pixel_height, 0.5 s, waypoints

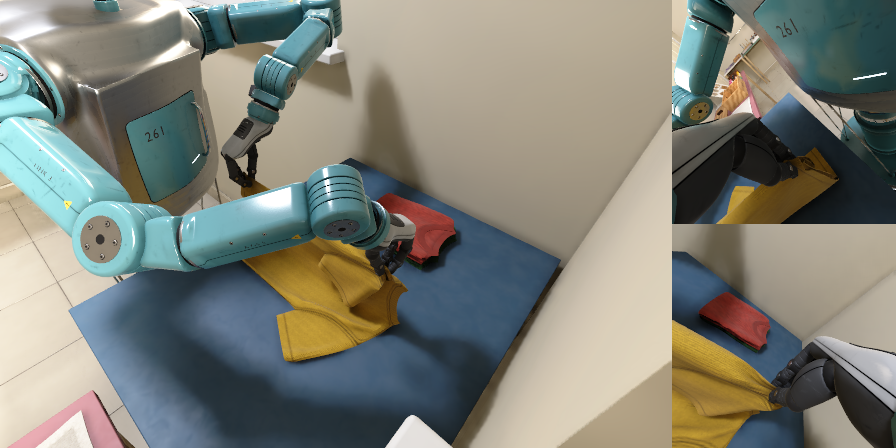R 97 430 395, 5 100 4, 83 -6 56, 1, tips 15 35 125, 21 49 125, 7 52 126. L -184 431 643, 4 100 4, 68 -6 73, 0, tips 14 -37 125, 21 -50 126, 5 -49 125. Base. Camera 598, 2 65 76, 100 -3 0

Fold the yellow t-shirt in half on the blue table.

R373281148507496489499t504539481i497476487m498488493 L236191148509500491500t505462480i497525487m500512493 B500500500
